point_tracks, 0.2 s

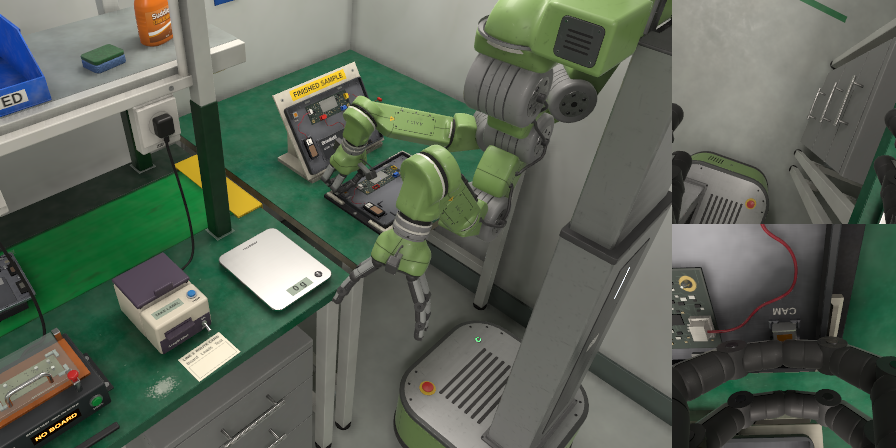R 9 -97 1584, -22 60 77, -72 43 -54, 0, tips 18 -5 129, 18 5 129, -18 5 131, -18 -5 130. L 77 147 1025, -27 88 38, -90 -38 23, 126, tips 18 74 147, 18 -74 147, -18 -74 147, -18 74 147. Base. Camera 1746, 3 -76 -65
0: (349.1, 154.6, 1.492)
1: (341.1, 184.6, 1.590)
2: (335.7, 187.6, 1.579)
3: (0.018, -0.005, 0.129)
4: (0.018, 0.005, 0.129)
5: (-0.018, 0.005, 0.131)
6: (-0.018, -0.005, 0.130)
10: (402.6, 248.2, 0.979)
11: (341.7, 292.0, 1.042)
12: (420.4, 327.1, 1.009)
13: (0.018, 0.074, 0.147)
14: (0.018, -0.074, 0.147)
15: (-0.018, -0.074, 0.147)
16: (-0.018, 0.074, 0.147)
base: (0.000, 0.000, 0.000)

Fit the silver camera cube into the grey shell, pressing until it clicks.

0: (349.9, 149.6, 1.481)
1: (341.5, 179.8, 1.579)
2: (336.0, 182.8, 1.568)
3: (0.018, 0.006, 0.122)
4: (0.018, -0.013, 0.117)
5: (-0.018, -0.015, 0.116)
6: (-0.018, 0.015, 0.116)
10: (403.2, 247.9, 0.979)
11: (342.2, 291.6, 1.042)
12: (420.8, 326.8, 1.009)
